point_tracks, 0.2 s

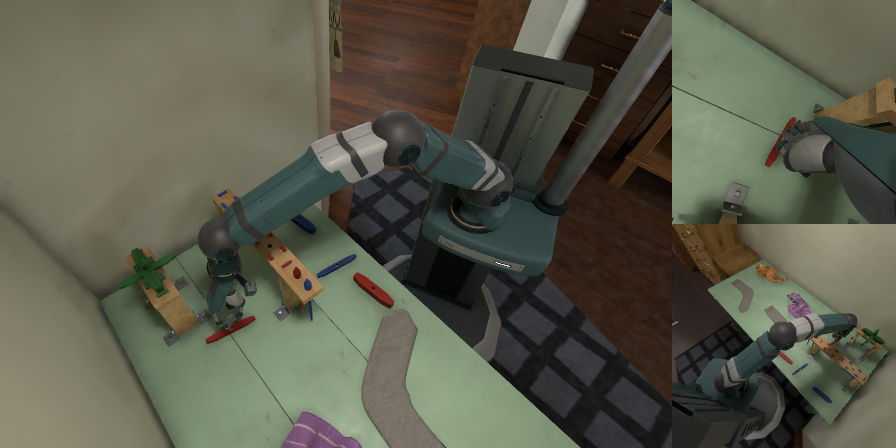R -199 184 849, 45 40 80, -81 56 17, 0, tips 33 78 95, 29 110 121, 5 40 64. Base. Camera 854, 0 -62 -78
0: (207.8, 291.6, 0.754)
1: (249.7, 303.0, 0.848)
2: (242.9, 307.7, 0.851)
3: (0.033, 0.078, 0.095)
4: (0.029, 0.110, 0.121)
5: (0.005, 0.040, 0.064)
base: (0.000, 0.000, 0.000)

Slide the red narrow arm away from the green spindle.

0: (209.7, 291.5, 0.770)
1: (250.4, 302.9, 0.864)
2: (243.7, 307.4, 0.868)
